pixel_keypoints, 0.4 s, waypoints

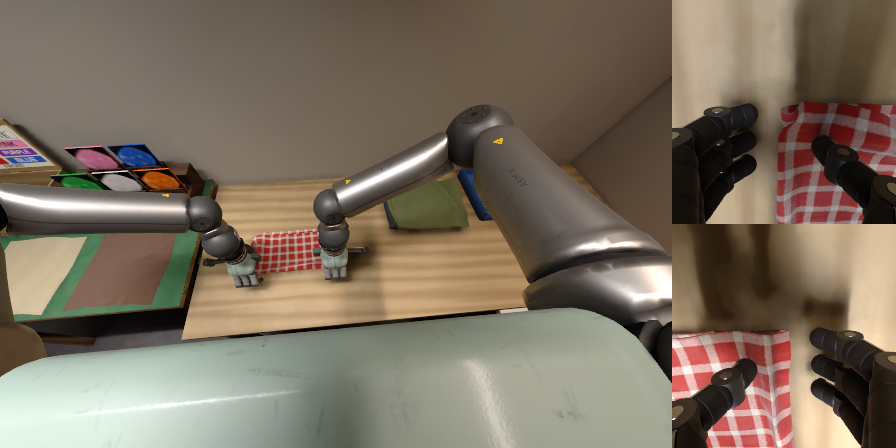R -6 130 727, 0 48 88, 8 88 -48, 42, tips 0 -30 145, 23 28 147, 0 29 147, -23 28 146. L -262 150 714, 0 48 88, -7 -88 48, 42, tips 0 31 144, 23 -29 146, 0 -29 147, -23 -29 146. Base. Head -5 58. Camera 1479, 0 -53 -85

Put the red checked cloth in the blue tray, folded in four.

R498537453497544463499577452t500500500i500501500m500501500r500500500 L399549451415553462412588451t500500500i500500500m500500500r500500500 B500500500
